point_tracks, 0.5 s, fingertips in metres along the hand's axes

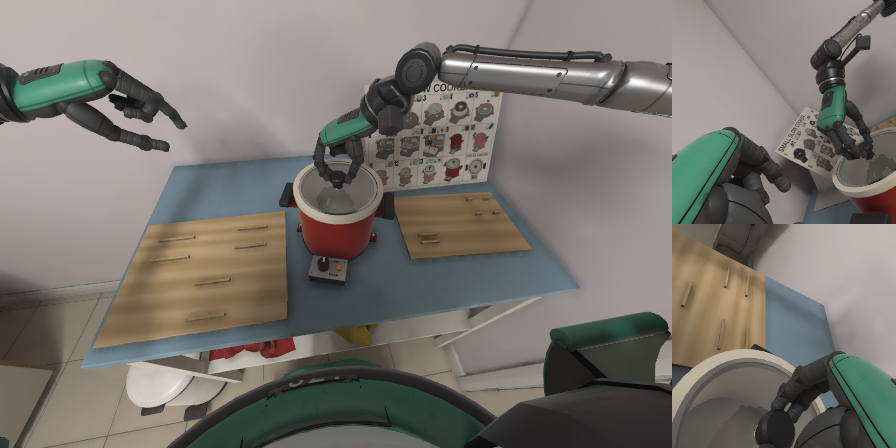R 4 -100 460, -1 62 79, -96 -23 17, 27, tips 18 26 124, 23 68 125, 5 67 125, -10 43 56, -22 42 51. L -256 -139 341, 51 27 82, -72 66 22, 17, tips 15 -25 124, 15 -69 125, 7 -44 74, -10 -40 66, -22 -39 59. Base. Head -9 48. Camera 510, 1 -62 -79
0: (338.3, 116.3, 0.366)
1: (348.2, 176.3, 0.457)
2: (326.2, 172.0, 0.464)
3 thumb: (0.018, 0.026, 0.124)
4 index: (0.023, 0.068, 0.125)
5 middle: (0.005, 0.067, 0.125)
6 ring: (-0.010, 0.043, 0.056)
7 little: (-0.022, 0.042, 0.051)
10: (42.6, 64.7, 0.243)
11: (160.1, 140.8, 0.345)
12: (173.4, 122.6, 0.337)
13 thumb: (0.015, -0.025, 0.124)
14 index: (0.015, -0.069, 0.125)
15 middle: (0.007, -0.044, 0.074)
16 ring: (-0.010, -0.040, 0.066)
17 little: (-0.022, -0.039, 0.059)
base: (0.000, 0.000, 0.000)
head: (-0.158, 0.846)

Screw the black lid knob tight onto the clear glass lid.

0: (340.8, 118.0, 0.365)
1: (346.6, 177.1, 0.457)
2: (331.5, 174.1, 0.463)
3 thumb: (0.023, 0.061, 0.109)
4 index: (0.021, 0.051, 0.119)
5 middle: (0.005, 0.050, 0.118)
6 ring: (-0.011, 0.043, 0.055)
7 little: (-0.021, 0.042, 0.051)
10: (42.8, 64.8, 0.243)
11: (160.2, 140.8, 0.345)
12: (173.4, 122.8, 0.337)
15 middle: (0.006, -0.044, 0.075)
17 little: (-0.021, -0.039, 0.059)
